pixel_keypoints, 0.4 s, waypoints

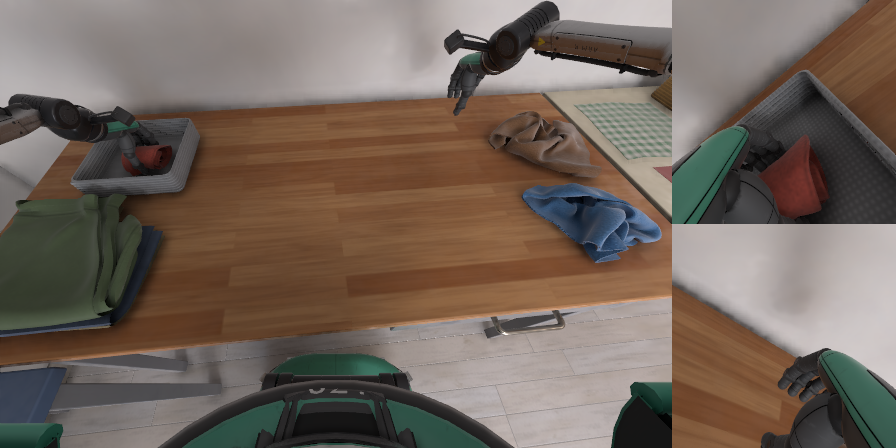R 298 -307 613, 1 47 88, 7 -88 47, 50, tips 15 15 125, 21 79 125, 4 79 125, -13 80 122, -28 82 110. L -487 -172 637, 0 55 84, 10 83 -54, 66, tips 15 -6 124, 21 -87 126, 4 -87 126, -13 -88 122, -27 -90 109. Base. Head 0 49. Camera 1265, 0 -55 -84

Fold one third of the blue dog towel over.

R642236500620331497615301503t500500500i500500500m500500500r500500500l500500500 L278337500307420495319382504t500505500i500494500m500494500r501494500l500494498 B500500500 E499499
